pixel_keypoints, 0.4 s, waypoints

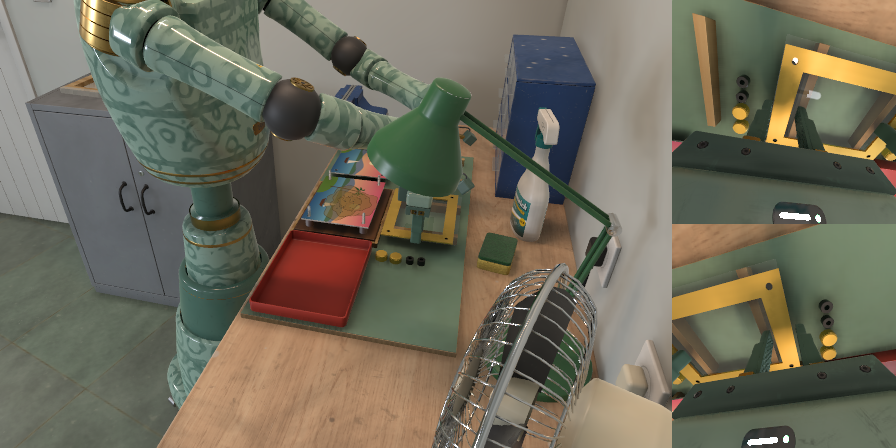R 170 16 1064, 0 83 56, -25 54 -80, 33. L 214 -81 1200, 2 83 56, -26 55 -80, 33. Base. Camera 1534, -1 -83 -56

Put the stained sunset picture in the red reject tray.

R583414484579480486576501486 L591359488585439487588424488 B500500500
